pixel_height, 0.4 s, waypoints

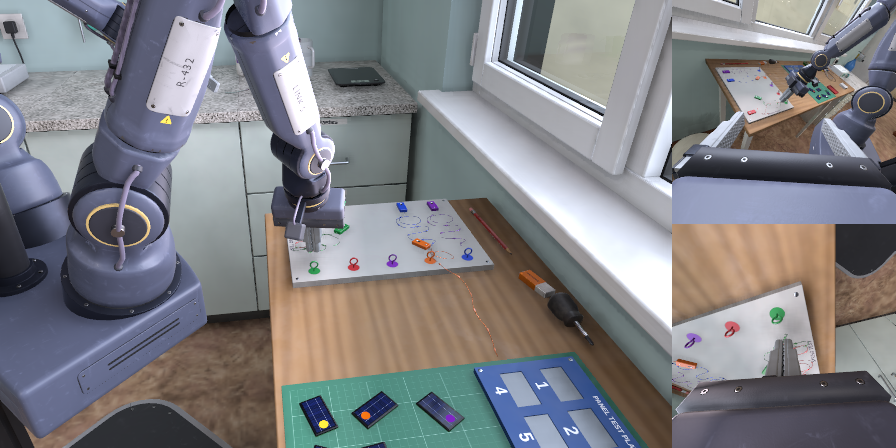R -40 467 731, 3 93 36, -100 0 8, 1. L -277 250 960, 72 38 -59, -51 -29 -81, 110. Camera 500, 0 50 86, 100 0 0

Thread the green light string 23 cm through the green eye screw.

R312244031502497500499 L190082249500500500500
